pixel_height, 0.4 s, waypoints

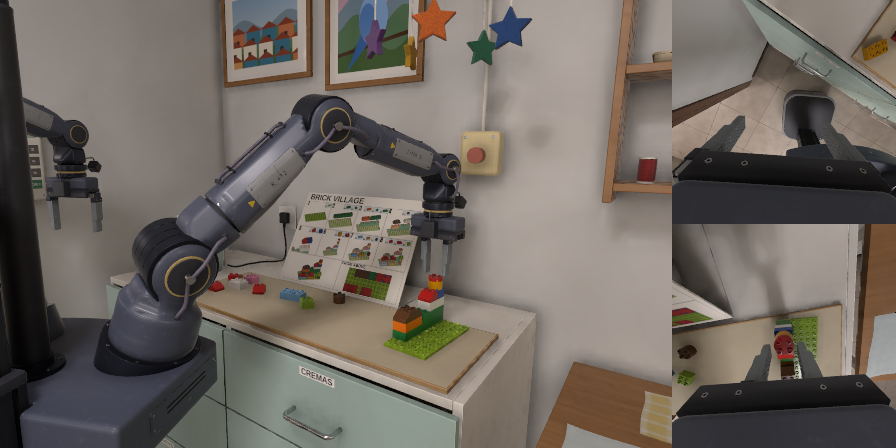R 226 262 945, 0 100 0, 74 0 -67, 37. L -646 188 1061, 0 100 0, 98 0 -21, 110. Base. Camera 400, 0 17 99, 100 0 0

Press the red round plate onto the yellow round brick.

R435268138500500500463 L076225213500500500500 B500500500
